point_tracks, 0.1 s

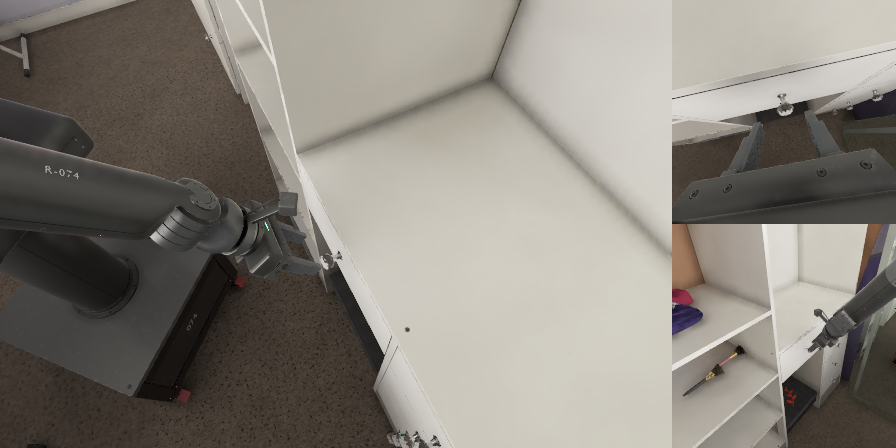R -52 47 630, 60 26 76, 40 72 -57, 58. Camera 1336, -5 -47 -88
0: (247.9, 234.1, 0.540)
1: (295.9, 234.0, 0.652)
2: (312.6, 269.7, 0.608)

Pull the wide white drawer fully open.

0: (260.1, 236.2, 0.554)
1: (305.6, 237.1, 0.665)
2: (321.2, 269.4, 0.625)
